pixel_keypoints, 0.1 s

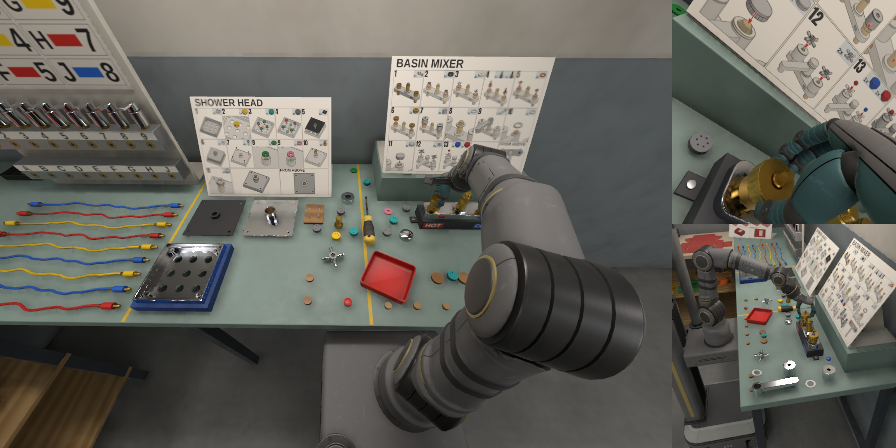R 291 -69 632, -1 65 76, 30 -72 62, 31, tips 12 18 104, 20 62 105, 4 60 105. Base. Head 0 50. Camera 1331, 0 -64 -77

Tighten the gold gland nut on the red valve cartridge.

R619408500597466513604458489t504522494i499487498m500490497
